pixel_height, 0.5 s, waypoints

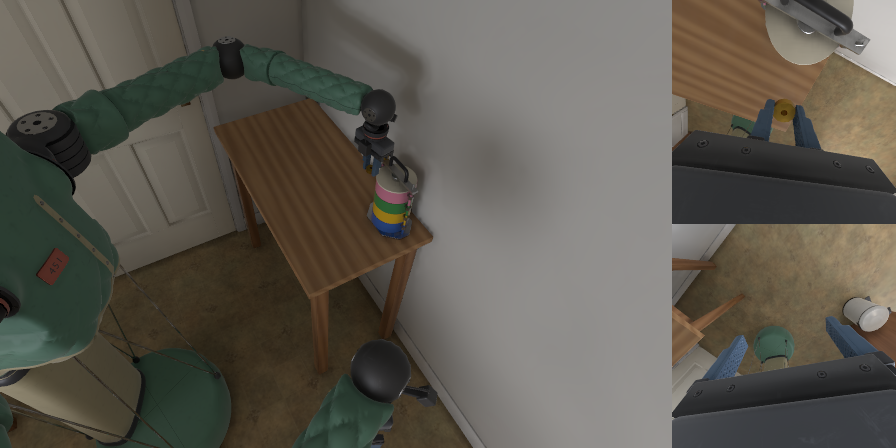R 76 804 205, 0 100 0, 6 0 -100, 110. L 118 818 872, 0 100 -1, 63 0 -77, 27. Base. Camera 1129, 1 78 63, 100 -2 0

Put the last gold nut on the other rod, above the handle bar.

R368409325 L416169315501443500473 B500500500
